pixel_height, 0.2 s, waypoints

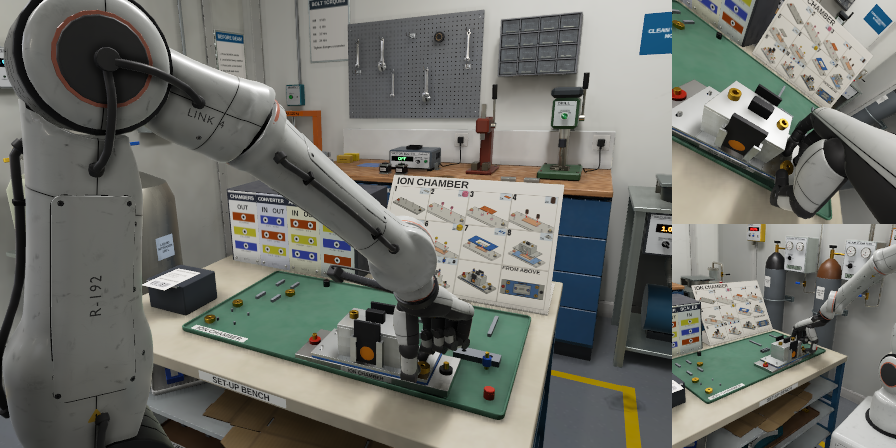R 132 462 711, 0 100 0, 52 0 86, 12, tips 23 41 155, 26 89 156, 9 62 99, -14 58 87, -31 57 79. Base. Camera 491, -1 27 96, 100 3 0

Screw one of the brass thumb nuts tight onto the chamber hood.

R421372029500500500495t502505497i500500500m500500500r500500500l500500499 B500500500
